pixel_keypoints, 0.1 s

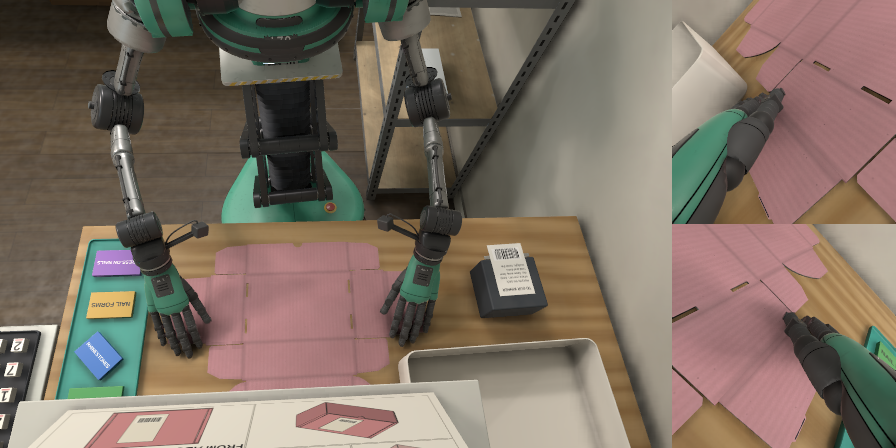R -319 173 926, -2 38 93, 29 89 -35, 31, tips 56 104 74, 27 144 96, 4 156 98, -17 145 97, -40 121 88. L 148 157 959, -8 37 93, 20 -90 38, 31, tips 55 -104 74, 27 -144 97, 4 -156 99, -17 -145 97, -40 -121 88. Base. Camera 1696, 5 -43 -90

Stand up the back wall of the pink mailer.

R330578514346582512352610517t501500500i500501500m500495506r499500500l499502497 L579560519567566515563594519t500500500i500500499m500505505r500500500l499498497 B500500500
